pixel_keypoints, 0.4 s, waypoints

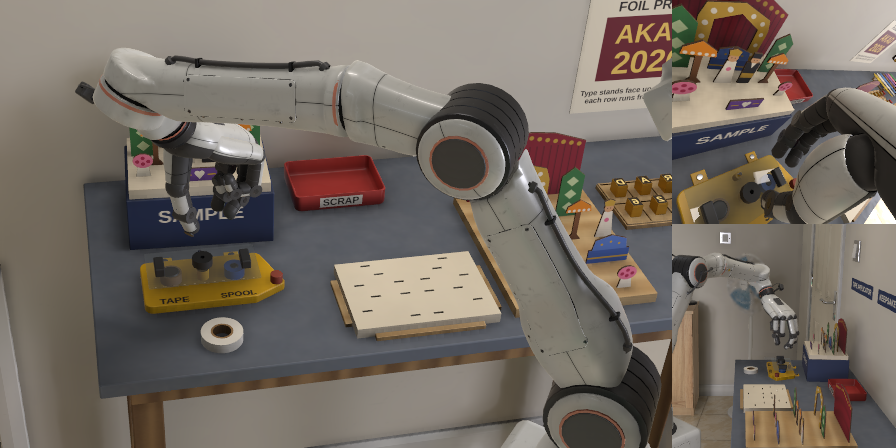R -180 -17 1571, -5 81 58, 63 -43 65, 42, tips 21 35 177, 33 98 178, 9 98 178, -14 57 94, -31 55 85. Camera 1025, 4 -82 -58

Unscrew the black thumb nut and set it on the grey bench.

R359375501345495503378473499t500500500i501500501m500500500r499500500l500500500
